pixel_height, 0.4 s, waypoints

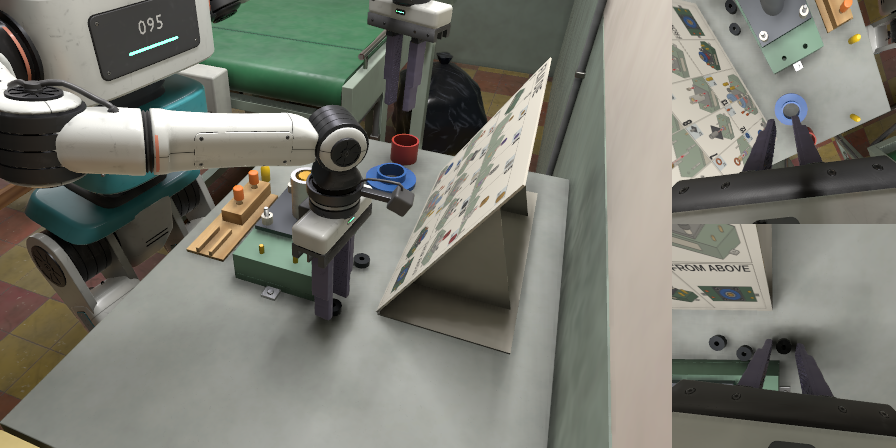R 5 550 542, 0 100 0, -49 0 -87, 40. L 119 389 866, -1 100 0, -75 0 66, 28. Base. Camera 577, 1 61 79, 100 -2 0

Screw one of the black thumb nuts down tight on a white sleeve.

R332303015 L399098189
